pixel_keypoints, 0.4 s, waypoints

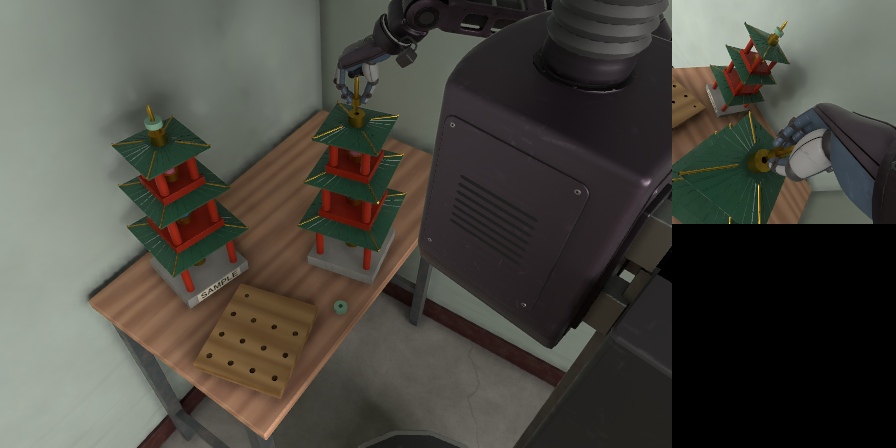R 36 -222 888, 2 64 77, -96 -21 20, 12, tips 13 27 104, 19 51 105, 5 52 105, -8 36 47, -18 35 43. Base. Camera 1703, 0 -68 -74

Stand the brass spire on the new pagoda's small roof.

R521218499526312502515310499t500508498i499494498m500496499r500500500l500500500 B500500500
